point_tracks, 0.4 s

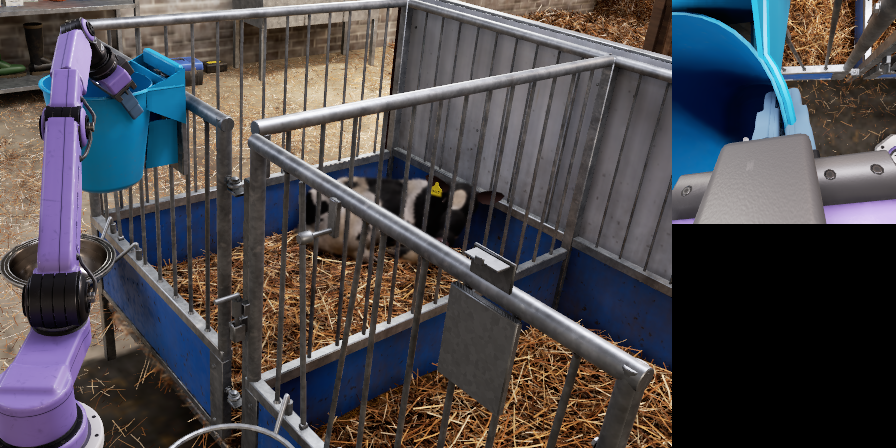R -425 -240 1536, 25 52 82, 71 47 -52, 8. Camera 1725, 7 -89 -46
0: (102.6, 68.8, 1.438)
1: (128.0, 105.8, 1.544)
2: (135.7, 111.1, 1.529)

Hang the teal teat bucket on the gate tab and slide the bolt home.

0: (102.2, 63.9, 1.431)
1: (128.6, 100.2, 1.537)
2: (133.9, 104.5, 1.527)
